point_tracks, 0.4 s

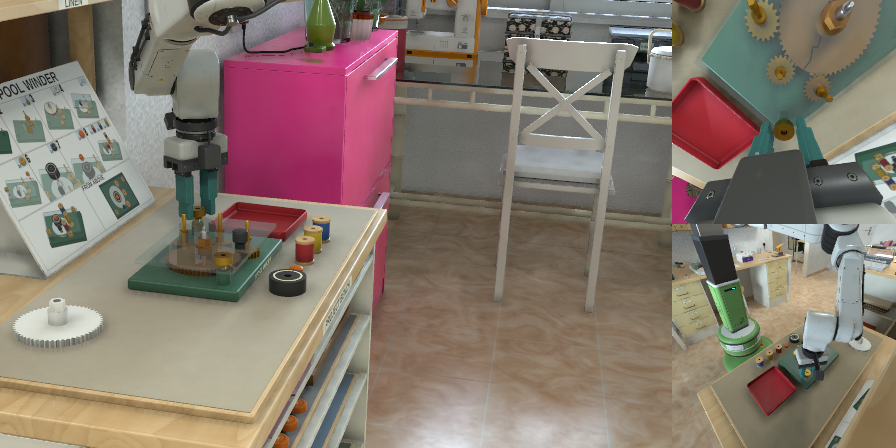R -229 -25 1563, -3 95 32, -71 20 -68, 34. Base. Camera 554, 3 -95 -32
0: (194.9, 136.6, 1.525)
1: (209.2, 204.6, 1.582)
2: (182.7, 210.9, 1.545)
base: (0.000, 0.000, 0.000)

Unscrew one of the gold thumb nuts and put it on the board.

0: (195.1, 137.1, 1.526)
1: (201.1, 207.0, 1.570)
2: (191.3, 209.3, 1.557)
